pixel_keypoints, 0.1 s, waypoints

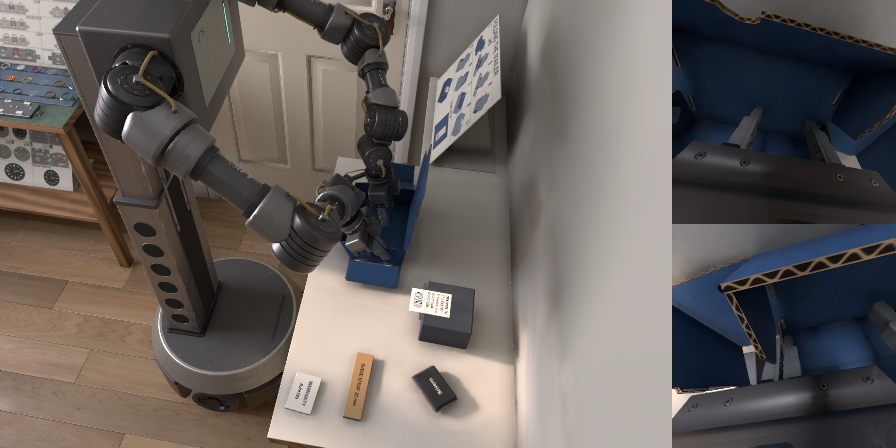R 123 74 1401, 63 59 50, 19 -74 64, 2. L 137 -30 1505, 21 70 69, 21 -72 66, 60. Base. Camera 1156, 0 -65 -76

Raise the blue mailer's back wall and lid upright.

R519503506547549509548542505 L544397488553441484549467485 B500500500
